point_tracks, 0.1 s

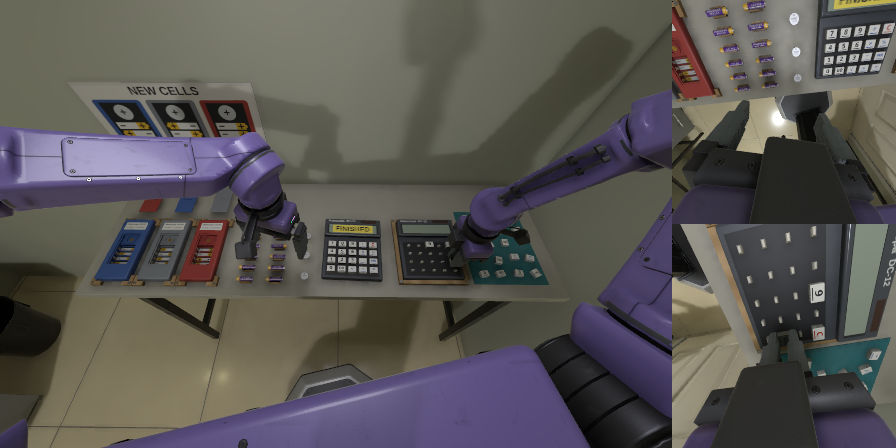R 303 87 675, 0 56 83, 1 -83 56, 15. L -117 40 539, 0 56 83, 95 26 -18, 94. Base. Camera 649, 0 -56 -83
0: (475.6, 232.2, 0.576)
1: (456.6, 263.8, 0.665)
2: (453.3, 251.5, 0.685)
10: (263.8, 206.1, 0.439)
11: (303.3, 250.6, 0.528)
12: (251.8, 235.3, 0.549)
base: (0.000, 0.000, 0.000)

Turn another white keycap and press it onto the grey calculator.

0: (473.6, 234.6, 0.584)
1: (454.4, 262.9, 0.678)
2: (452.5, 255.8, 0.689)
10: (263.9, 206.1, 0.439)
11: (303.4, 250.6, 0.528)
12: (251.8, 235.3, 0.549)
